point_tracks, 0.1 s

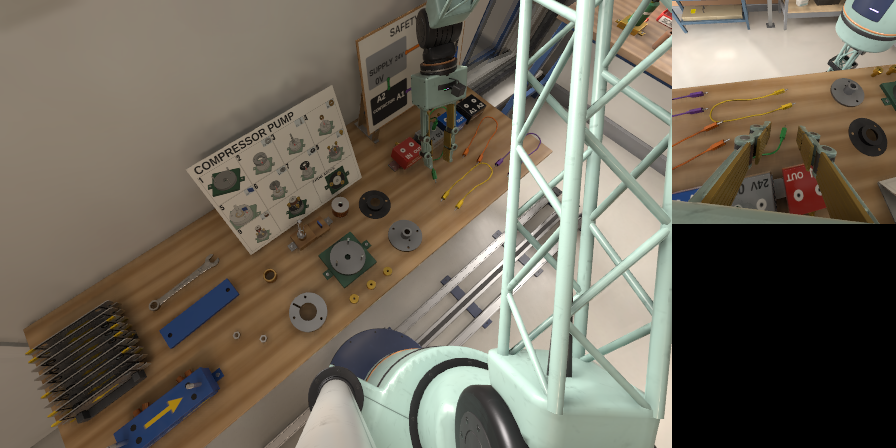R 309 -204 915, 20 79 58, -94 33 -13, 52. Base. Camera 840, 0 -40 -92
0: (437.3, 116.1, 0.845)
1: (447.8, 151.9, 0.920)
2: (426.6, 159.1, 0.910)
base: (0.000, 0.000, 0.000)

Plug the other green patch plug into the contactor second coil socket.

0: (434.0, 121.0, 0.869)
1: (446.1, 156.5, 0.937)
2: (424.4, 163.6, 0.927)
